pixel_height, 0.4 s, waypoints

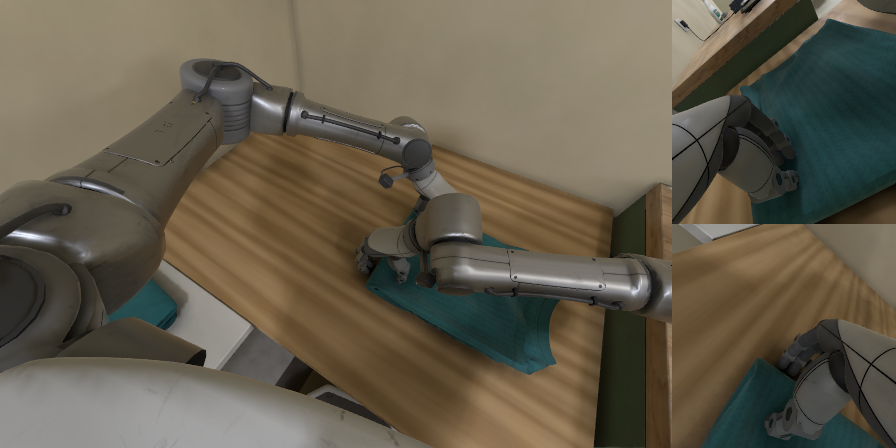R 100 564 292, 12 99 -7, -85 14 52, 58, tips 13 14 134, 25 88 135, 7 88 135, -11 88 131. L 224 558 409, 2 100 -2, -85 3 52, 15, tips 16 -35 134, 24 -65 135, 7 -66 136, -11 -61 132. Base. Head 20 53. Camera 585, 0 80 60, 100 0 0

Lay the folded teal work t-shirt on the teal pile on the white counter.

R383273019499500498485t501512499i499494500m500496500r500494500 L429227026500500500501t499501500i500500500m500500500r500500500 B500500500 E501500
